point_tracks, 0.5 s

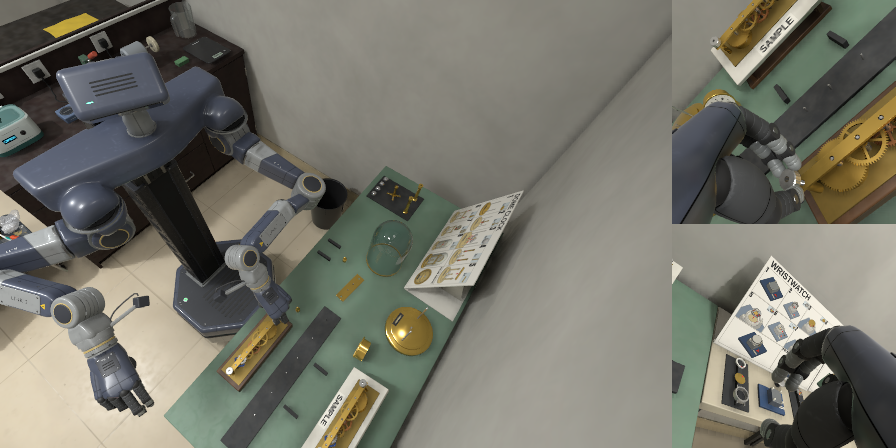R -424 377 736, 9 81 58, 61 42 -67, 34, tips 14 22 124, 24 71 125, 6 71 125, -10 40 66, -21 39 59. L -183 273 1003, -5 51 86, -71 -62 33, 13, tips 15 -31 124, 24 -57 125, 6 -60 125, -10 -43 56, -22 -42 51. Base. Camera 1108, 7 -53 -85
0: (115.6, 364.3, 0.666)
1: (139.0, 385.8, 0.754)
2: (144.5, 404.5, 0.718)
3: (0.014, 0.022, 0.124)
4: (0.024, 0.071, 0.125)
5: (0.006, 0.071, 0.125)
6: (-0.010, 0.040, 0.066)
7: (-0.021, 0.039, 0.059)
10: (269.1, 301.7, 0.900)
11: (270.2, 310.4, 1.008)
12: (277.3, 318.1, 0.998)
13: (0.015, -0.031, 0.124)
14: (0.024, -0.057, 0.125)
15: (0.006, -0.060, 0.125)
16: (-0.010, -0.043, 0.056)
17: (-0.022, -0.042, 0.051)
base: (0.000, 0.000, 0.000)

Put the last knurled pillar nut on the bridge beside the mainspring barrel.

0: (115.9, 364.3, 0.666)
1: (139.1, 385.8, 0.754)
2: (144.6, 404.6, 0.718)
10: (269.6, 301.8, 0.908)
11: (271.3, 312.7, 1.012)
12: (275.7, 317.4, 1.006)
13: (0.014, -0.039, 0.122)
14: (0.024, -0.055, 0.124)
15: (0.006, -0.054, 0.123)
16: (-0.011, -0.043, 0.056)
